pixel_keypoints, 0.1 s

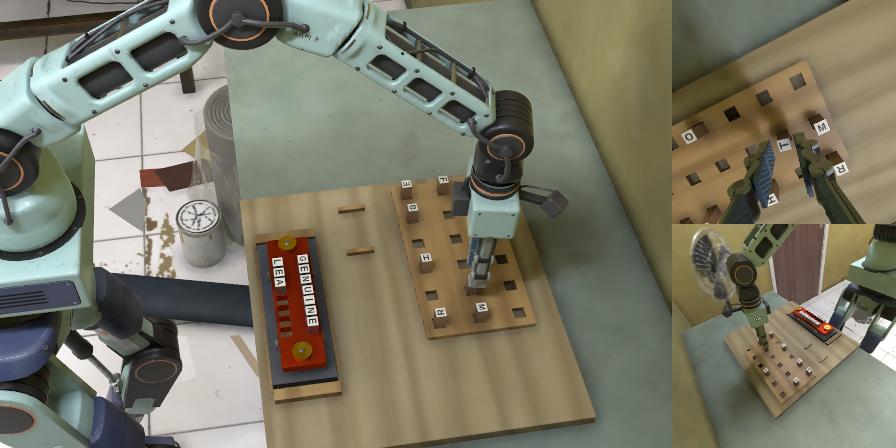R 204 60 1323, 0 63 78, -4 78 -63, 26. Base. Camera 1162, 0 -62 -78

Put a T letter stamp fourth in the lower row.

R649481500639542500641580500 B500500500
